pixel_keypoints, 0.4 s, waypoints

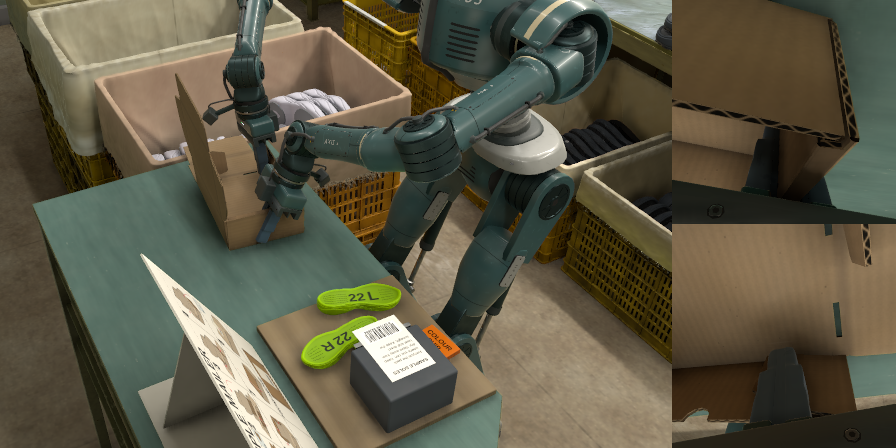R -150 -115 1625, 12 86 50, -39 -42 82, 0. L -141 18 1487, -42 81 41, 40 57 -72, 9. Base. Camera 966, 2 -78 -62

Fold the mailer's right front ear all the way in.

R392285506402373495400370495 L451441505427524504423516500 B500500500
